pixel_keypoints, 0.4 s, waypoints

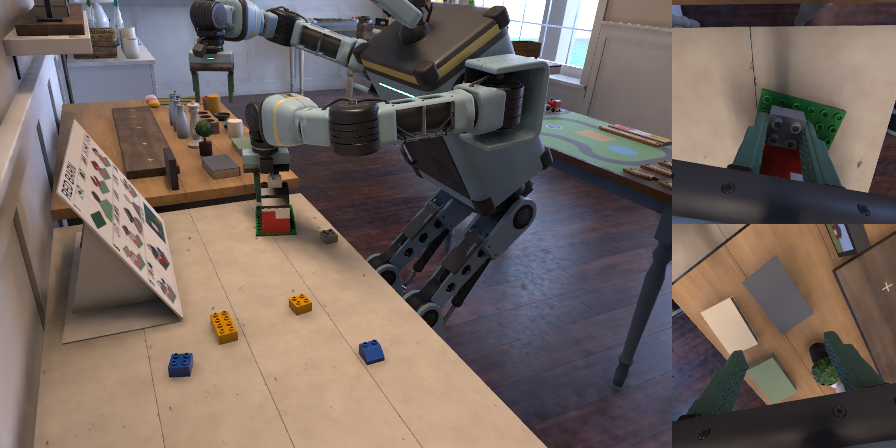R -331 -344 1406, -3 90 43, -99 2 -10, 77. L -176 -70 1312, -3 90 44, 98 -5 17, 30. Base. Camera 561, 3 -90 -44

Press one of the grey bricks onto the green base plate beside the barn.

R375242500 L430393502435460500427460504 B500500500
